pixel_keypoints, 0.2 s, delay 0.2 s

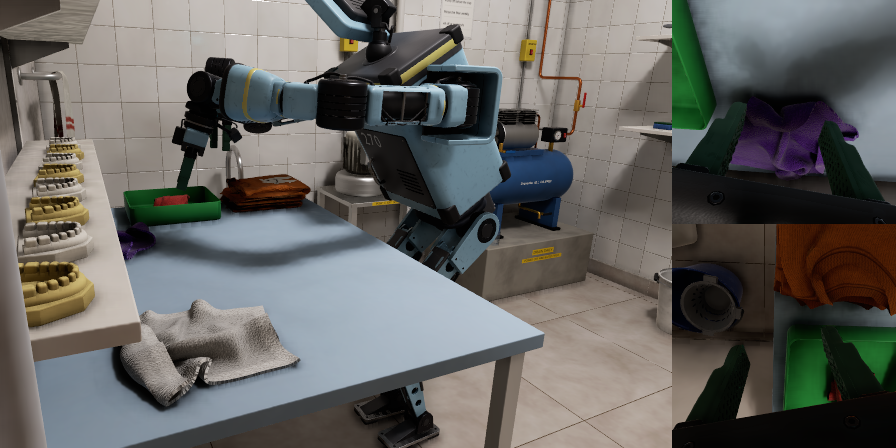R -336 -228 1467, -7 97 24, 67 23 -71, 59. L -342 -95 1130, -33 93 18, 26 28 -92, 60. Base. Camera 1129, 3 -96 -28

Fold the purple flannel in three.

R385318500 L362358500 B502552503
